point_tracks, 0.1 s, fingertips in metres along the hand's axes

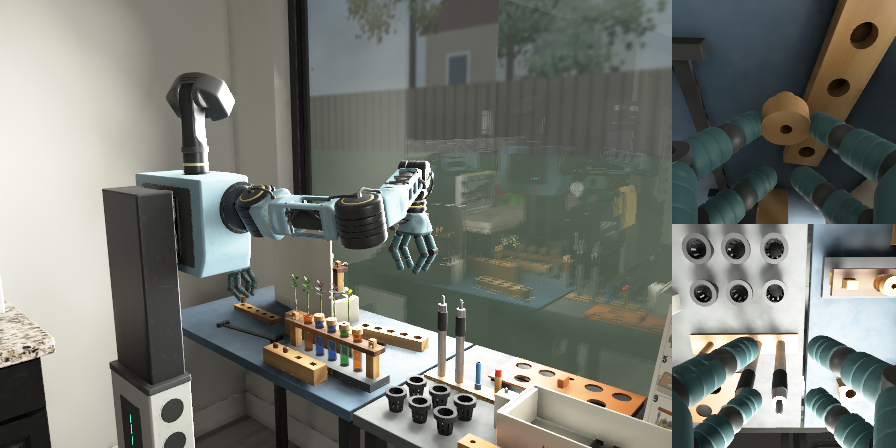R 187 101 1300, 1 98 18, -71 -12 70, 28, tips 18 -23 131, 19 22 131, -19 22 131, -19 -22 131. L -321 251 1906, 29 96 -1, 56 -16 81, 23, tips 19 20 131, 19 -19 131, -19 -12 129, -19 12 129. Base. Camera 673, -2 -98 -18
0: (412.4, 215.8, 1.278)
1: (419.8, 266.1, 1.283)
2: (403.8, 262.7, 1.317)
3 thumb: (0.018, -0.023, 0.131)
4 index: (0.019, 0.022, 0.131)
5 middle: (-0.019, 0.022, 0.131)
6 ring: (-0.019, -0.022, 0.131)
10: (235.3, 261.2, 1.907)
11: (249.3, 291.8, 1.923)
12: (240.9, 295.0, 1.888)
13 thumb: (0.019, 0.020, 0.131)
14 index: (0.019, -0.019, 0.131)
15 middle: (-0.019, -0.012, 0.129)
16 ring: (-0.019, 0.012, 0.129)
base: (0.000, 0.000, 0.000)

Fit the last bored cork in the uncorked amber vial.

0: (412.5, 215.8, 1.278)
1: (420.0, 266.1, 1.283)
2: (403.9, 262.7, 1.317)
6 ring: (-0.019, -0.023, 0.131)
10: (236.2, 260.8, 1.834)
11: (249.1, 293.3, 1.841)
12: (243.2, 295.4, 1.819)
13 thumb: (0.019, 0.016, 0.129)
14 index: (0.019, -0.012, 0.128)
16 ring: (-0.019, 0.013, 0.128)
